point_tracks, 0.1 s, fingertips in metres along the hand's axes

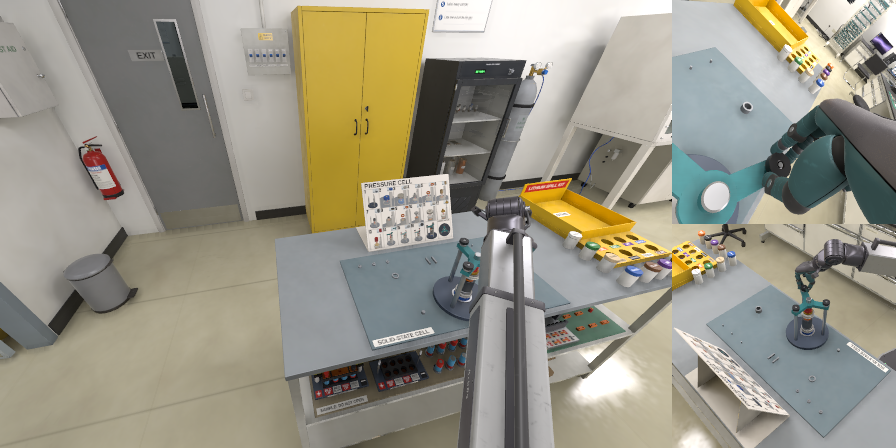R 511 103 793, 0 82 57, 93 -21 30, 20, tips 18 28 122, 25 62 123, 5 64 122, -8 29 64, -17 31 56. Base. Camera 757, 0 -82 -57
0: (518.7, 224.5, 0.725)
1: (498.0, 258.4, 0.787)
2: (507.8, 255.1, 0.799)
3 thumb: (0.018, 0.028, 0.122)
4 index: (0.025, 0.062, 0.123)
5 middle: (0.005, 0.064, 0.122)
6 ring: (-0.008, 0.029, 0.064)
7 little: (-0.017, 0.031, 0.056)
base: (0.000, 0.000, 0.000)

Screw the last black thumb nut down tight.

0: (519.0, 224.5, 0.724)
1: (499.9, 257.9, 0.789)
2: (506.4, 255.7, 0.797)
3 thumb: (0.018, 0.030, 0.122)
4 index: (0.025, 0.061, 0.123)
5 middle: (0.005, 0.062, 0.122)
6 ring: (-0.008, 0.029, 0.062)
7 little: (-0.016, 0.030, 0.057)
